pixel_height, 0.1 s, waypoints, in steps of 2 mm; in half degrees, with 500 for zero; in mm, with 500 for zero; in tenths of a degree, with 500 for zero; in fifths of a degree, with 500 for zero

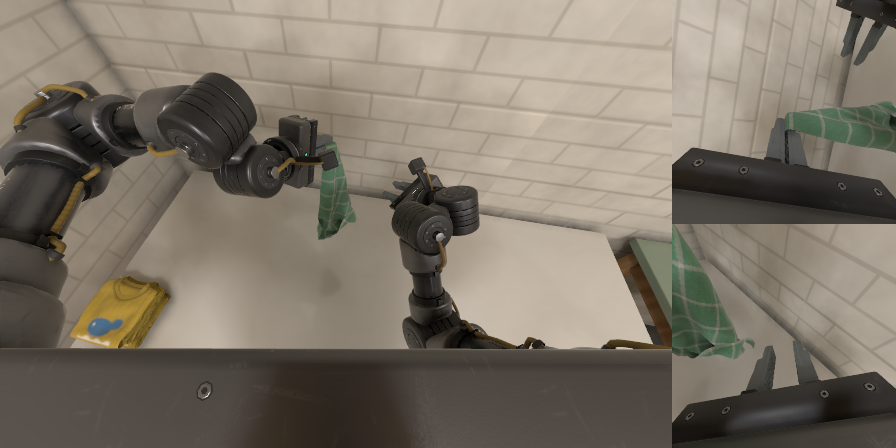R 146 493 420, -36 58 73, 71 -33 62, 26. L -21 336 414, 47 40 79, -12 91 -39, 2. Base. Head 0 57. Camera 1572, 0 84 54, 100 0 0

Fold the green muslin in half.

R392189540 L325141618501501499498 B500500500 E502500
